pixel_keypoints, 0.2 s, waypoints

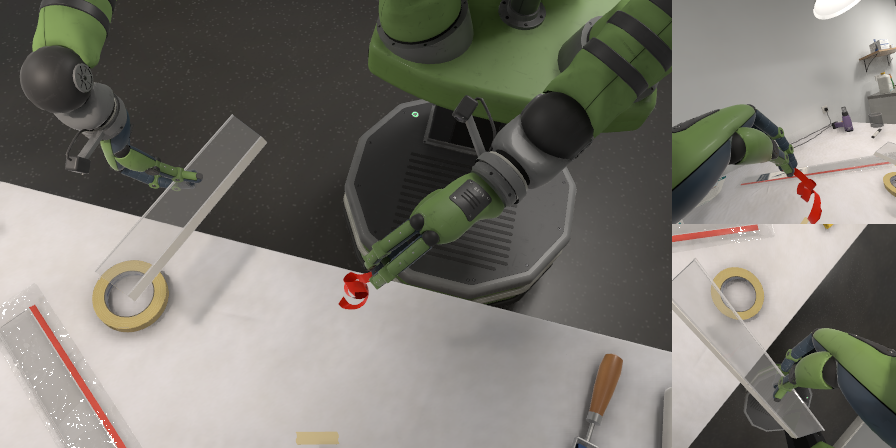R -215 -70 960, 79 30 53, -59 16 79, 0, tips 15 37 146, 23 49 144, 6 50 144. L 50 50 749, -60 58 55, 44 -33 83, 0, tips 14 -38 145, 24 -43 144, 6 -47 144. Camera 990, 1 -45 -89

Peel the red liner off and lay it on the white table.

R276385500358426500352431500t502522496i497487494m500493496 L607490597545569587540579589t502487498i497506497m500505497
